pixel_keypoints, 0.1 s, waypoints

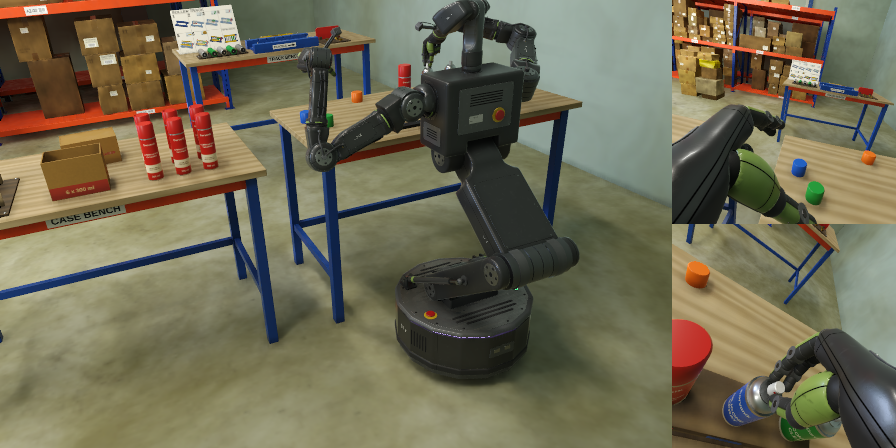R 385 -668 2268, 2 86 52, -22 -50 84, 9, tips 15 33 124, 25 59 126, 6 56 125, -10 43 56, -22 42 51. L -55 -541 1866, 33 13 93, 77 54 -35, 96, tips 15 12 123, 23 -106 124, 6 -106 125, -10 -40 66, -21 -39 59. Base. Camera 1472, -6 -89 -46

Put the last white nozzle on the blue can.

R593213499593261494589255505t500485499i499516499m500517500r500499504l501497503 L470241500496274500470252500t500500500i500500500m500500500l500500500 B500500500
